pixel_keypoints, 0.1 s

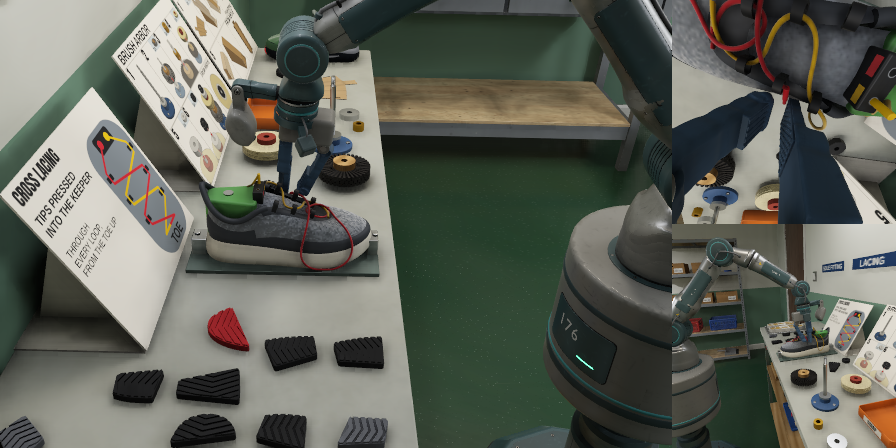R -78 -60 1116, -13 76 63, -99 -12 -5, 12. Base. Camera 1502, 2 -84 -54

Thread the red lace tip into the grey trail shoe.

R459360504
